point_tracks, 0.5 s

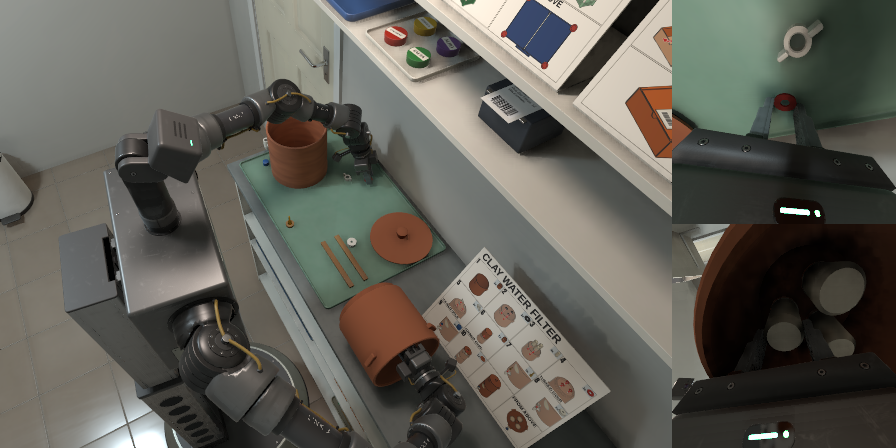R 147 277 1238, -49 -67 56, 2 63 78, 51. L 117 -165 1717, 26 59 77, 11 -81 58, 29. Base. Camera 1317, 1 -58 -81
0: (420.9, 372.4, 1.171)
1: (394.1, 325.9, 1.210)
2: (392.1, 338.7, 1.265)
10: (360.9, 152.1, 1.625)
11: (369.0, 170.8, 1.731)
12: (367.9, 181.3, 1.703)
base: (0.000, 0.000, 0.000)

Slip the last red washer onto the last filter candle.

0: (420.9, 372.0, 1.170)
1: (388.4, 330.2, 1.212)
2: (397.2, 334.0, 1.262)
10: (360.0, 148.0, 1.563)
11: (369.2, 169.1, 1.665)
12: (369.7, 178.3, 1.637)
